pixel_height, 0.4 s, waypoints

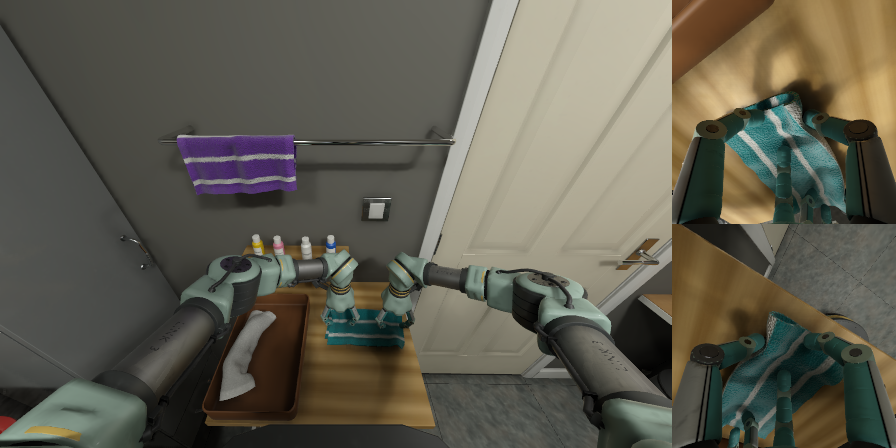R 183 683 422, 0 100 1, -1 1 -100, 52, tips 0 -34 147, 30 17 147, -30 17 146. L 12 683 431, 0 100 0, 1 0 100, 51, tips 0 34 147, 29 -17 147, -29 -17 146. Base. Head 0 35. Camera 708, 0 58 82, 100 0 0

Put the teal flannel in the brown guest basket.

R391317025500500500501t500500500i500500500m500500500 L338314026500500500501t500500500i500500500m500500500 E499500
